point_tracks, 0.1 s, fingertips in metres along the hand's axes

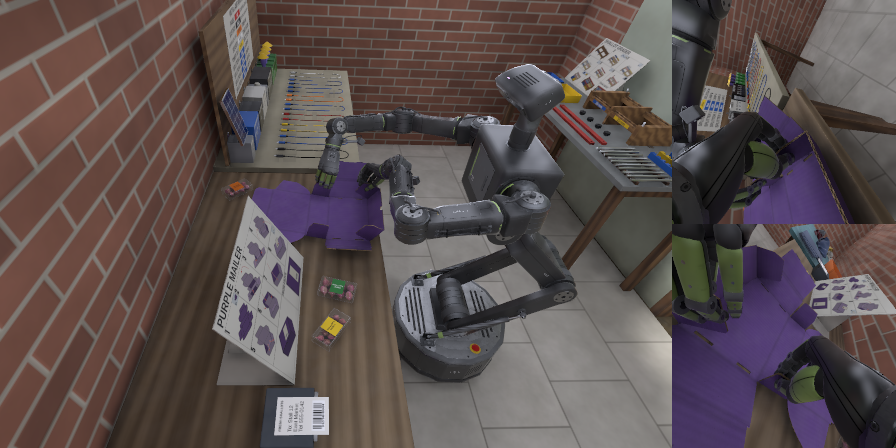R -31 -153 1392, -24 71 66, -2 68 -73, 0, tips 15 40 124, 22 52 125, 5 52 124, -13 51 121, -28 51 109. L 118 -143 1386, -53 60 60, 3 72 -70, 0, tips 18 -42 123, 20 -52 125, 5 -53 124, -12 -51 121, -27 -50 109. Base. Camera 905, 4 -73 -68
0: (334.4, 158.4, 1.312)
1: (327.2, 182.3, 1.399)
2: (327.0, 185.4, 1.384)
3 thumb: (0.015, 0.040, 0.124)
4 index: (0.022, 0.052, 0.125)
5 middle: (0.005, 0.052, 0.124)
6 ring: (-0.013, 0.051, 0.121)
7 little: (-0.028, 0.051, 0.109)
10: (384.1, 164.7, 1.314)
11: (365.5, 188.0, 1.379)
12: (365.1, 184.7, 1.393)
13 thumb: (0.018, -0.042, 0.123)
14 index: (0.020, -0.052, 0.125)
15 middle: (0.005, -0.053, 0.124)
16 ring: (-0.012, -0.051, 0.121)
17 little: (-0.027, -0.050, 0.109)
base: (0.000, 0.000, 0.000)

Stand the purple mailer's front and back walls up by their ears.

0: (335.9, 158.5, 1.311)
1: (328.7, 182.5, 1.398)
2: (328.5, 185.5, 1.383)
3 thumb: (0.021, 0.073, 0.107)
4 index: (0.019, 0.035, 0.117)
5 middle: (0.005, 0.046, 0.121)
6 ring: (-0.012, 0.046, 0.119)
10: (378.6, 167.2, 1.322)
11: (359.5, 189.8, 1.384)
12: (359.0, 186.5, 1.398)
13 thumb: (0.017, -0.072, 0.108)
14 index: (0.020, -0.034, 0.116)
15 middle: (0.005, -0.045, 0.120)
16 ring: (-0.012, -0.048, 0.120)
17 little: (-0.027, -0.051, 0.109)
